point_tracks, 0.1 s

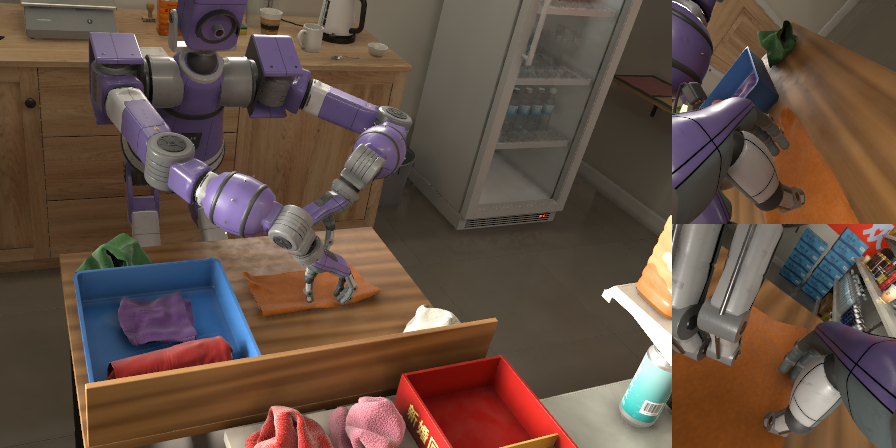R -25 153 1494, -14 84 53, 92 -9 39, 50, tips 15 15 124, 21 79 126, 4 79 125, -13 80 121. L -53 56 1538, -7 93 35, 91 -8 40, 49, tips 15 -15 124, 21 -79 125, 4 -79 125, -13 -80 121. Base. Camera 927, 16 -84 -52
0: (331.2, 248.4, 1.430)
1: (308.6, 296.1, 1.480)
2: (338.3, 291.8, 1.508)
3: (0.015, 0.015, 0.124)
4: (0.021, 0.079, 0.126)
5: (0.004, 0.079, 0.125)
6: (-0.013, 0.080, 0.121)
10: (314.6, 196.9, 1.496)
11: (325.4, 246.6, 1.552)
12: (296.5, 249.5, 1.524)
13: (0.015, -0.015, 0.124)
14: (0.021, -0.079, 0.125)
15: (0.004, -0.079, 0.125)
16: (-0.013, -0.080, 0.121)
base: (0.000, 0.000, 0.000)

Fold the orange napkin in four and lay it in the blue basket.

0: (330.5, 251.4, 1.434)
1: (308.0, 298.9, 1.484)
2: (337.7, 294.6, 1.511)
4: (0.021, 0.078, 0.125)
6: (-0.013, 0.079, 0.121)
10: (314.6, 196.9, 1.496)
11: (325.3, 246.7, 1.552)
12: (296.5, 249.6, 1.524)
16: (-0.013, -0.079, 0.121)
